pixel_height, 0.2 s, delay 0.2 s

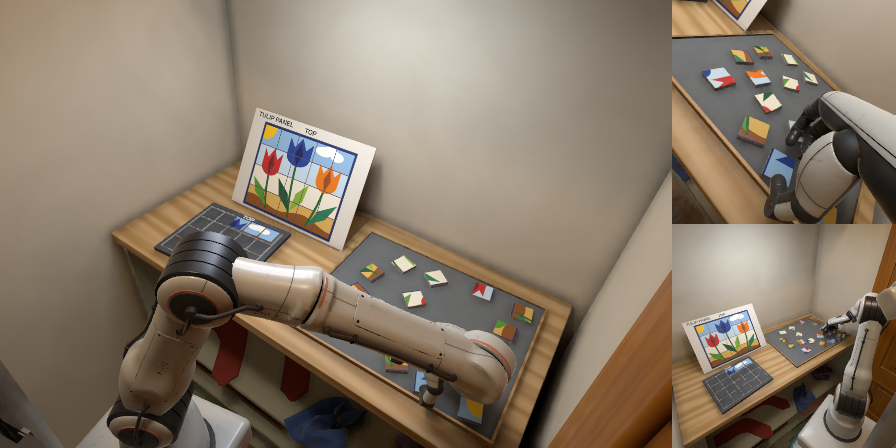R 213 823 529, -11 99 3, 23 0 97, 30, tips 23 31 157, 23 102 158, 9 62 106, -14 57 94, -31 56 85. Base. Camera 858, 2 62 78, 100 -4 0

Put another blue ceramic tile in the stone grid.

R423377033t500500500i499500500m500500500r500500500l500500500 B500500500
